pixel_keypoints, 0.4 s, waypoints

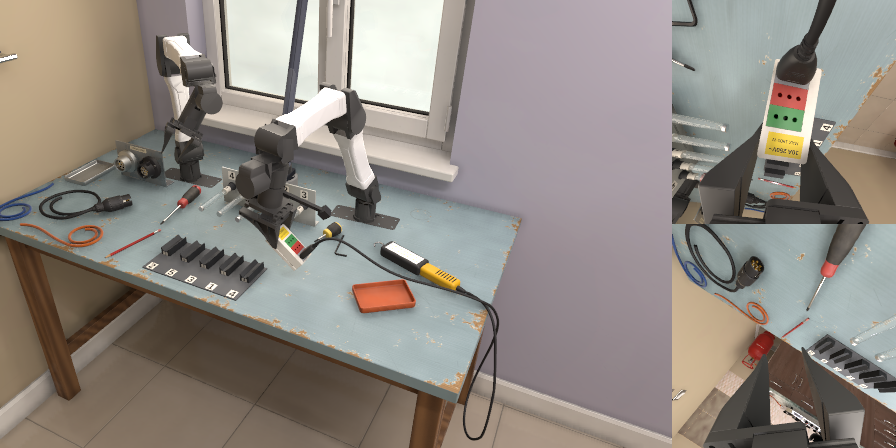R -452 -193 1532, -48 88 5, 82 43 37, 44. L -132 35 1326, -21 77 60, -42 48 -77, 50. Camera 853, 3 -85 -53

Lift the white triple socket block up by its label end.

R390348506358391481373409489 L457438506426492511436471505
